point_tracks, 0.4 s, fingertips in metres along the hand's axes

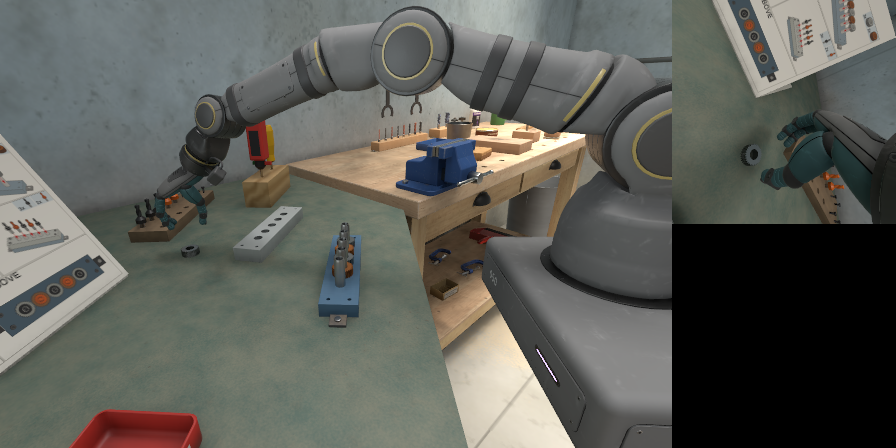R -283 -6 639, 3 79 61, -99 9 -7, 44, tips 12 11 105, 20 67 105, 5 67 105. Base. Camera 1167, -4 -92 -39
0: (164.3, 163.0, 0.566)
1: (202.7, 218.5, 0.642)
2: (168.2, 221.4, 0.637)
3 thumb: (0.012, 0.011, 0.105)
4 index: (0.020, 0.067, 0.105)
5 middle: (0.005, 0.067, 0.105)
base: (0.000, 0.000, 0.000)

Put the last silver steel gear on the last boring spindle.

0: (160.9, 170.6, 0.575)
1: (198.9, 224.3, 0.652)
2: (164.5, 226.9, 0.647)
3 thumb: (0.012, 0.010, 0.104)
